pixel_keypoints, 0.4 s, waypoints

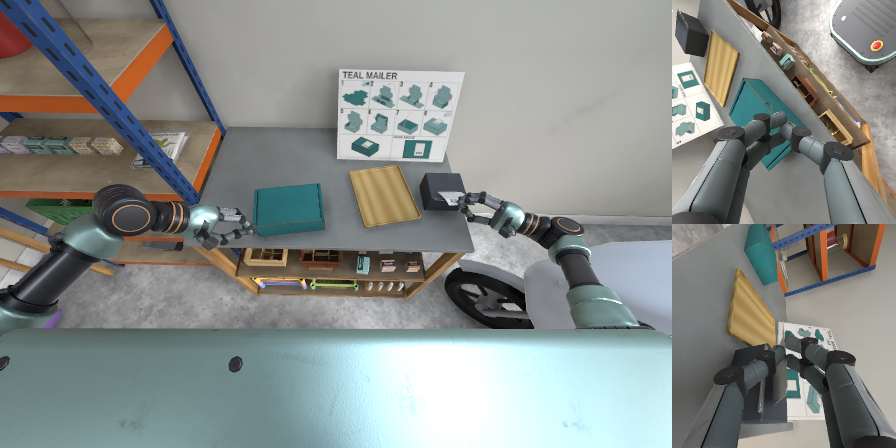R 372 -60 686, -85 -37 38, 1 -72 -70, 0, tips 0 -6 145, 12 8 146, -12 7 146. L -229 15 584, 50 16 85, -61 76 21, 0, tips 0 4 144, 12 -5 146, -12 -4 147. Base. Head 0 60. Camera 687, 0 -50 -87

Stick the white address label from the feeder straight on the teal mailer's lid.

R684476418632461429635452430t500507496i500494498m500494497 L360495500406512500410503500t500499499i500500500m500502499 B500500500
